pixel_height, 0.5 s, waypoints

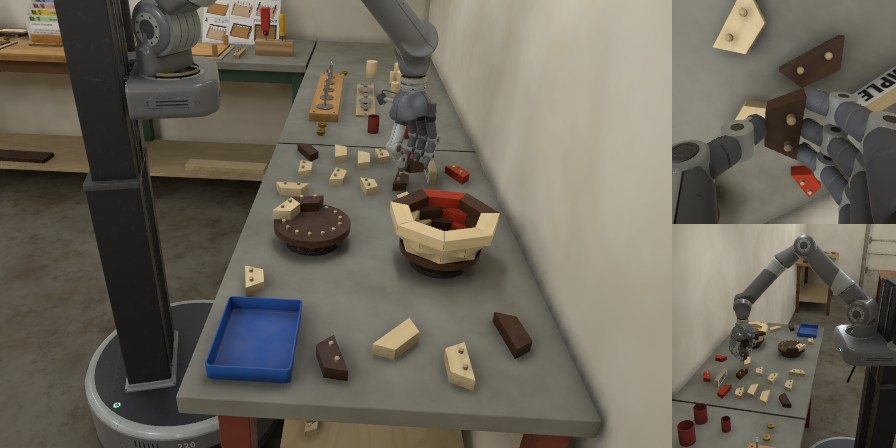R 196 511 1233, 4 100 -4, 71 0 70, 28, tips 0 -27 175, 30 25 178, 0 24 178, -30 23 178. Base. Camera 610, 1 49 87, 100 -3 0

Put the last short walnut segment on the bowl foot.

R369182103500560501485t500527489i500486495m500487496r500485495 B500500500
